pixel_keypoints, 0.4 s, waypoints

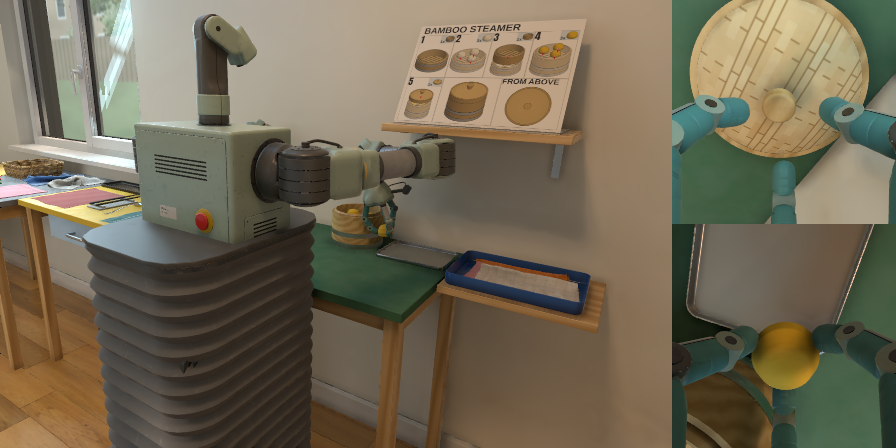R 150 14 1400, 25 90 36, -70 42 -57, 42, tips 0 -28 147, 26 15 147, -25 15 147. L -280 -106 1734, -2 96 28, -45 -26 85, 54, tips 0 35 147, 30 -17 146, -30 -18 147. Base. Camera 484, 3 -96 -28

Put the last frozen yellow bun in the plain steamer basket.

R513431499531479496523490498t500505498i494496498m505496498 L425409500422454503429461497t500500500i500500500m500500499 B500500500
